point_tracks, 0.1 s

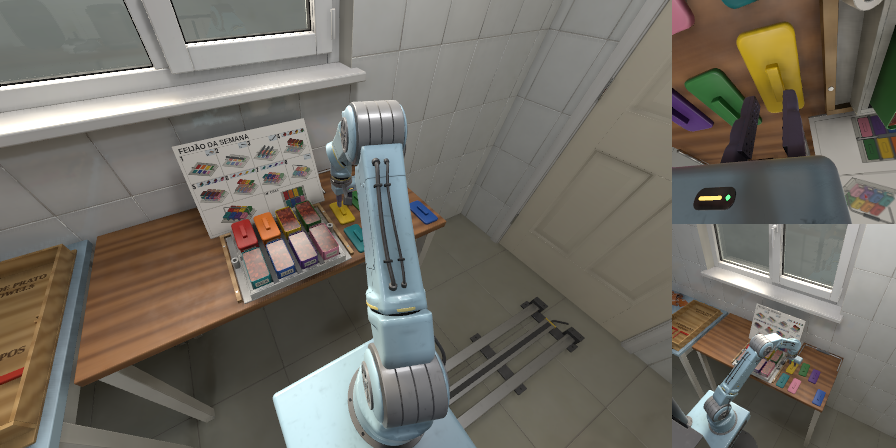R 17 -73 900, 0 70 72, -91 29 -29, 26. Base. Camera 660, 0 -69 -72
0: (340.5, 172.9, 0.814)
1: (345.8, 200.1, 0.907)
2: (333.8, 203.6, 0.894)
base: (0.000, 0.000, 0.000)

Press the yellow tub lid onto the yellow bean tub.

0: (340.3, 174.3, 0.819)
1: (345.7, 201.2, 0.911)
2: (333.6, 204.7, 0.898)
